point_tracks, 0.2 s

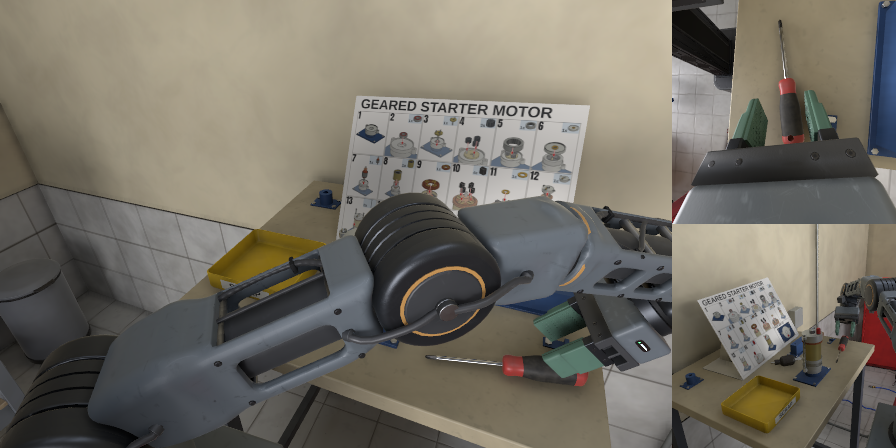R 275 151 510, -66 55 51, 22 -51 83, 48. Base. Camera 471, -6 -86 -51
0: (655.8, 299.5, 0.449)
1: (560.8, 365.0, 0.482)
2: (548.4, 323.8, 0.539)
base: (0.000, 0.000, 0.000)

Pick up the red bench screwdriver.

0: (655.6, 298.7, 0.449)
1: (560.6, 364.4, 0.482)
2: (548.4, 323.3, 0.539)
